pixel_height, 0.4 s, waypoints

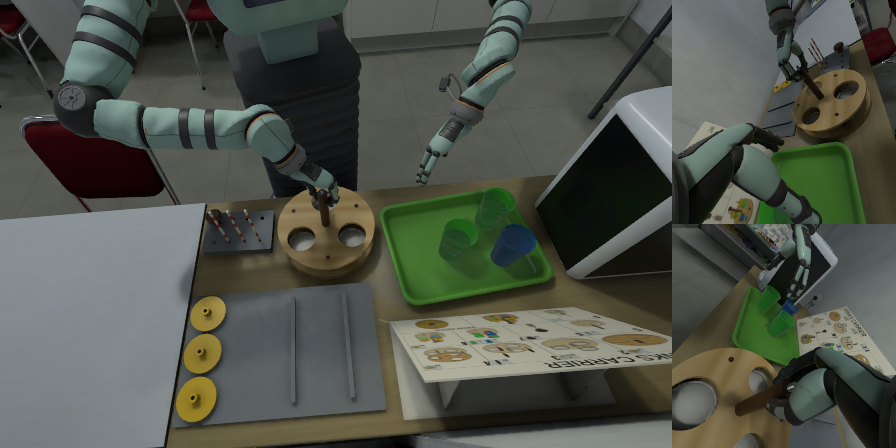R -55 583 431, -1 100 1, 93 1 -38, 14, tips 13 26 104, 20 53 105, 5 53 104. L 193 553 489, 0 100 0, 65 0 76, 81, tips 13 10 103, 18 -89 104, 3 -89 105. Base. Camera 756, -4 85 53, 100 4 0

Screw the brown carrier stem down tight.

R322197173498586499486t503512496i499494498m500494498 L432165203t500500500i500500500 B500500500
